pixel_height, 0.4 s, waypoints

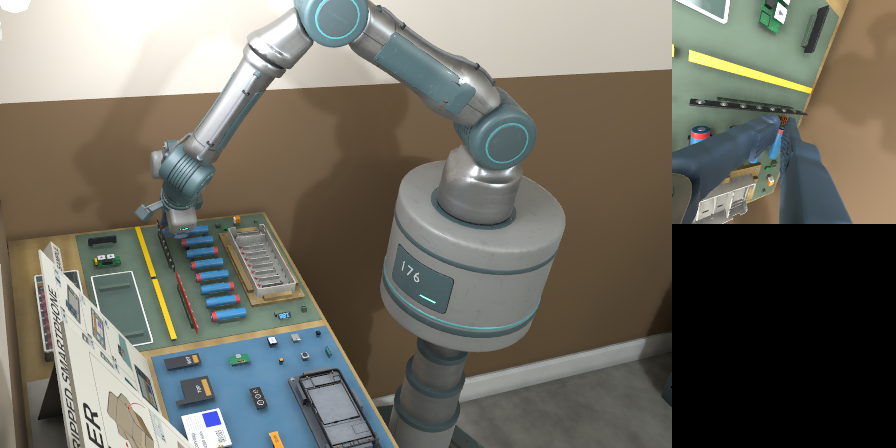R -229 894 1282, -22 83 52, -33 -56 76, 7. Base. Camera 958, 7 55 83, 99 -13 0

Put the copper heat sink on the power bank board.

R132237057500501501501 B500500500
